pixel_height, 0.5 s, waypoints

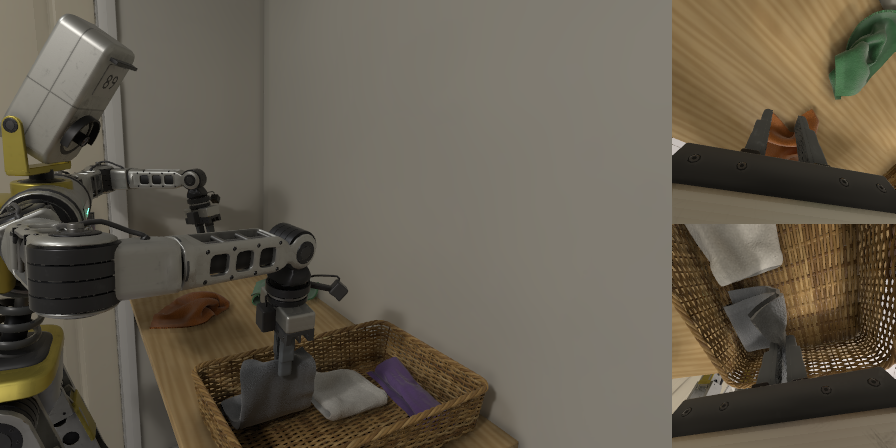R -73 383 672, -5 99 9, 49 10 -86, 7. L -384 370 1356, 20 98 -2, 82 -18 -55, 30. Base. Camera 532, 1 21 98, 100 -4 0

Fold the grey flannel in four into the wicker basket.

R290392119503501502497 L208244163 B500500500
